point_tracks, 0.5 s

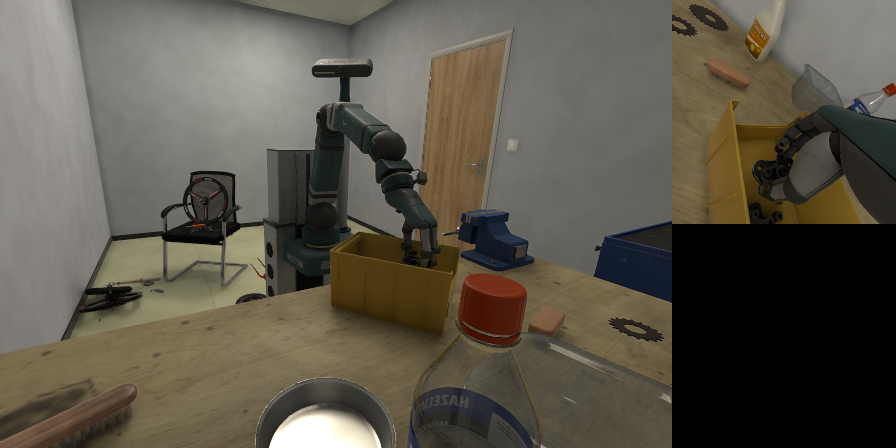R 156 70 623, 0 97 26, 31 25 -92, 45, tips 16 15 125, 21 79 125, 4 71 125. Camera 326, 3 -96 -26
0: (419.7, 198.2, 0.591)
1: (406.5, 253.3, 0.653)
2: (424.7, 265.0, 0.593)
3: (0.016, 0.015, 0.125)
4: (0.021, 0.079, 0.125)
5: (0.004, 0.071, 0.125)

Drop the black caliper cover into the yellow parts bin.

0: (418.1, 232.9, 0.608)
1: (408.1, 284.4, 0.664)
2: (421.2, 295.7, 0.618)
3: (0.016, 0.024, 0.124)
4: (0.021, 0.073, 0.124)
5: (0.004, 0.068, 0.124)
